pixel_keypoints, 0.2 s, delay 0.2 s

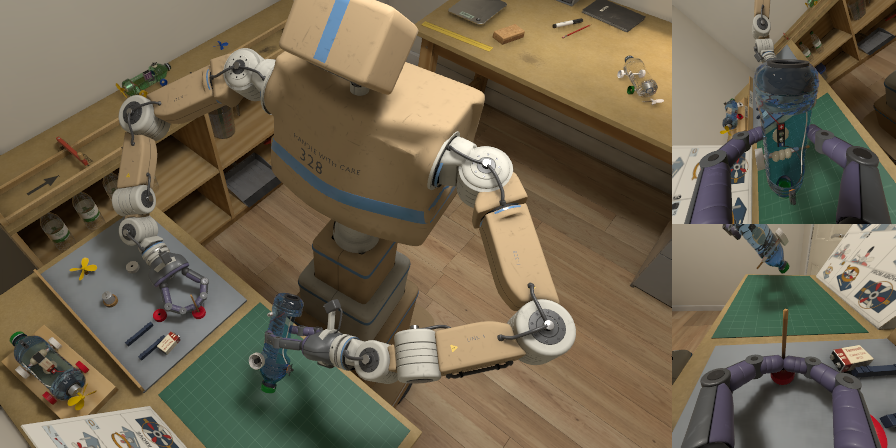R -322 197 1177, 62 77 -12, -74 53 -40, 0, tips 0 -8 131, 0 7 131. L -106 214 1001, -76 -7 64, 64 -1 77, 45, tips 0 33 145, 0 -29 146. Base. Camera 1087, 0 -61 -79

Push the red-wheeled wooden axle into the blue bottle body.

R329557487t500505497i500492495 L491681500455657494436664506t500485496i500523493 B500500500
